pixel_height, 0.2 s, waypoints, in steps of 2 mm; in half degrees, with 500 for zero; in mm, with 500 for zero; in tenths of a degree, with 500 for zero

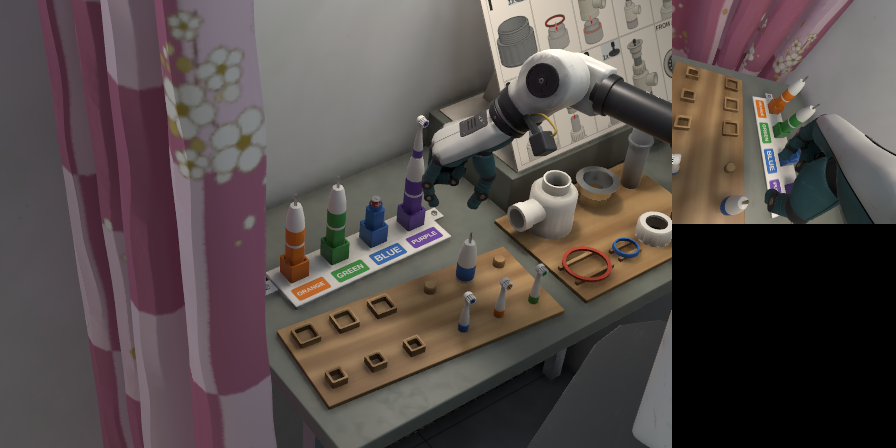R 196 981 1172, -1 100 1, -100 -1 4, 23, tips 15 20 124, 15 73 125, 7 43 74, -10 40 66, -21 39 59. Base. Camera 1930, 2 66 75, 100 -4 0

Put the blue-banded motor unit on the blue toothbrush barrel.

R470217461500491499501t500500500i501500500m500500500r500501499l500500500 B501500500
